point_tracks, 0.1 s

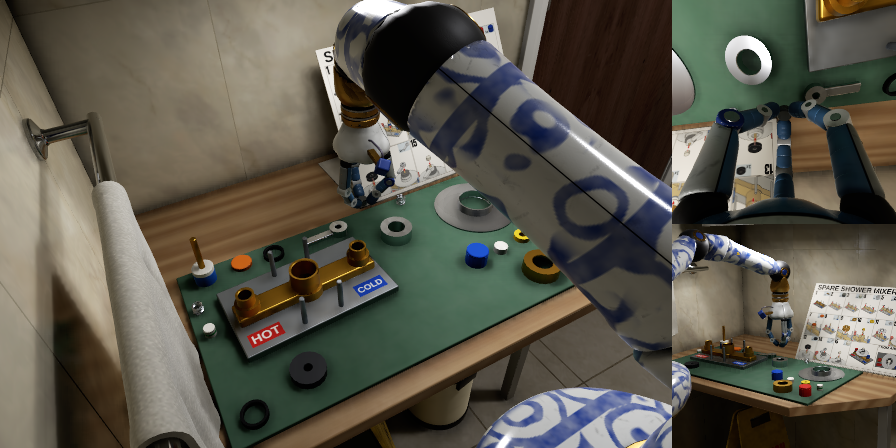R 46 -48 830, 6 76 64, -98 -9 19, 13, tips 0 -14 146, 13 7 146, -13 7 147. Camera 566, -6 -77 -64
0: (360.0, 134.9, 0.753)
1: (371.0, 196.2, 0.827)
2: (352.2, 194.7, 0.833)
3: (0.000, -0.014, 0.146)
4: (0.013, 0.007, 0.146)
5: (-0.013, 0.007, 0.147)

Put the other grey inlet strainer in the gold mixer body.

0: (334.3, 140.7, 0.707)
1: (344.7, 204.9, 0.782)
2: (332.9, 204.0, 0.786)
3: (0.000, -0.008, 0.143)
4: (0.007, 0.003, 0.142)
5: (-0.005, 0.002, 0.142)
